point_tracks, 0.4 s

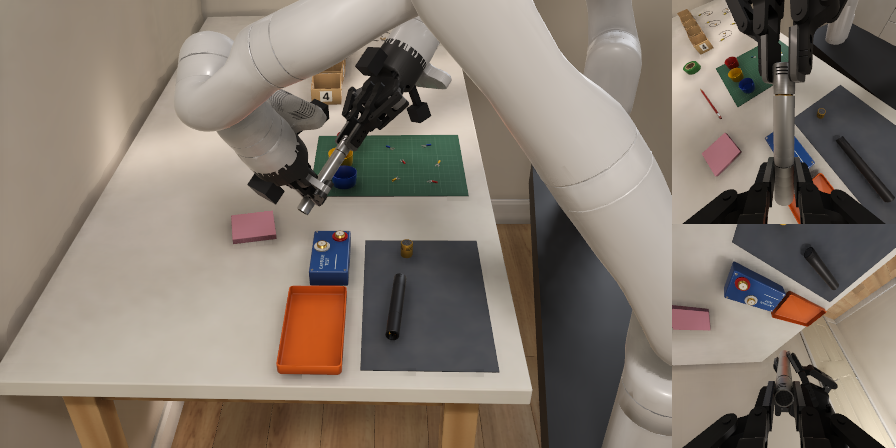R 26 -136 1065, -54 83 -13, 54 22 -81, 19. L -39 -49 1035, 32 34 89, 78 44 -44, 19. Camera 730, -4 -82 -58
0: (394.8, 67.9, 1.080)
1: (345.4, 130.6, 1.080)
2: (360.0, 133.7, 1.049)
10: (276.7, 154.7, 0.929)
11: (318.8, 194.9, 1.027)
12: (298.5, 183.9, 1.044)

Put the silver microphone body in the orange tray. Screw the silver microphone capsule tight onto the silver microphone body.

0: (394.9, 68.6, 1.081)
1: (348.6, 133.1, 1.081)
2: (356.9, 132.2, 1.050)
10: (276.6, 154.6, 0.929)
11: (314.0, 192.1, 1.031)
12: (303.2, 186.3, 1.040)
